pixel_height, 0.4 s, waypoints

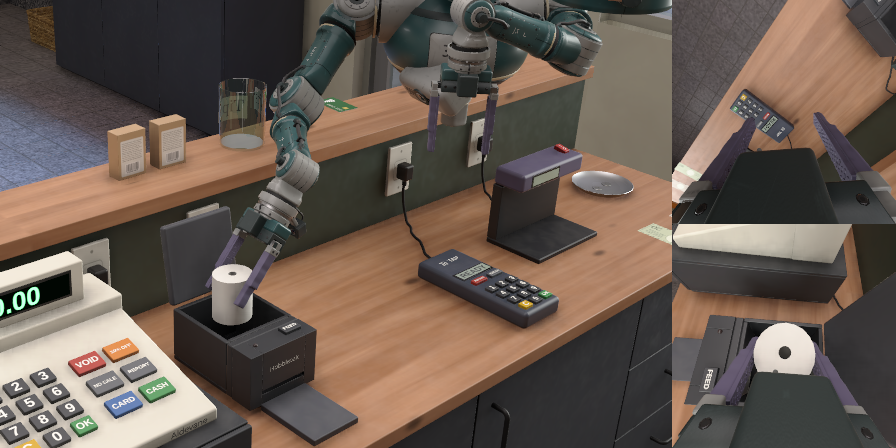R -134 844 1520, -46 77 -45, -70 0 72, 64. L 241 631 1682, 0 100 0, -100 0 1, 80. Camera 990, 2 42 91, 100 -5 0

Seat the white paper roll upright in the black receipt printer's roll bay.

R226311107500501500489 L455166320
